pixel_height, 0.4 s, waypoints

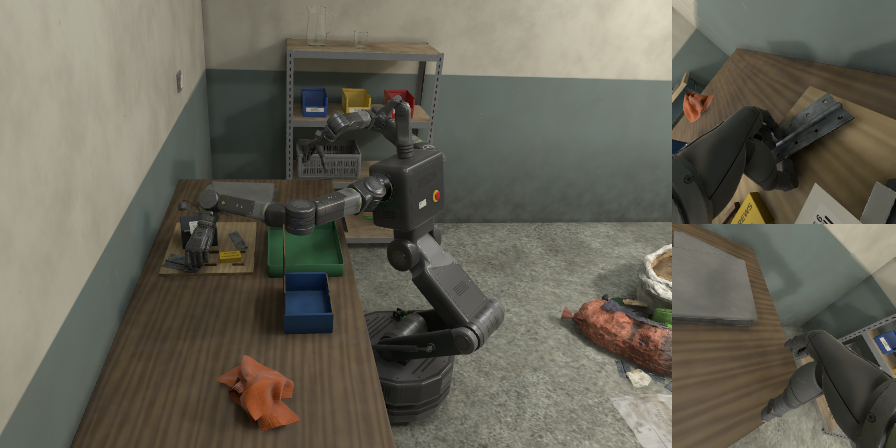R -54 825 2167, 0 100 0, -78 0 63, 96, tips 15 -12 123, 21 106 124, 4 106 125, -13 107 122, -28 104 102. L -417 959 1524, 0 100 -1, 26 1 97, 21, tips 16 -19 107, 17 -67 107, 7 -43 74, -10 -40 66, -22 -39 59. Base. Camera 967, 2 46 89, 100 -4 0

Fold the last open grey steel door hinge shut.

R314163142500500500500 L195266008509500498497t500501500i500506501m500500500r500500500l500500500 B500500499
